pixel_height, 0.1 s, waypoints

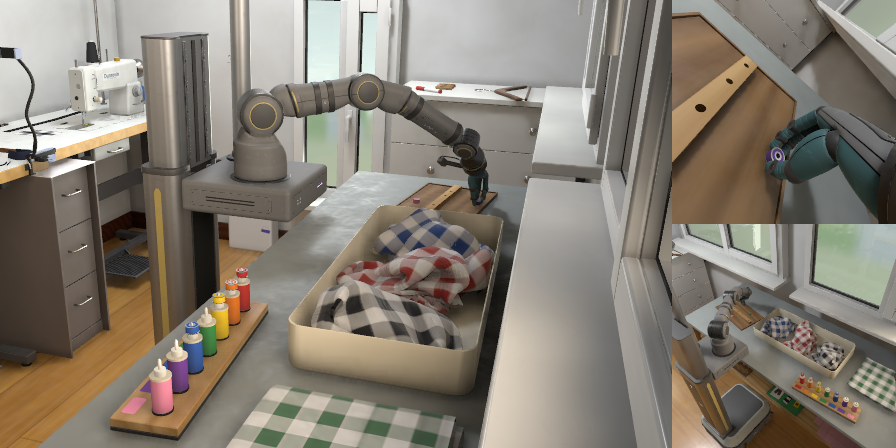R 412 558 1876, 3 100 4, 63 -5 78, 13, tips 12 24 105, 21 49 106, 6 51 105. Base. Camera 580, 1 32 95, 100 -2 0

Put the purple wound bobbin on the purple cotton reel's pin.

R477189050500501500488t502508498i499495498m500497498 B500500500
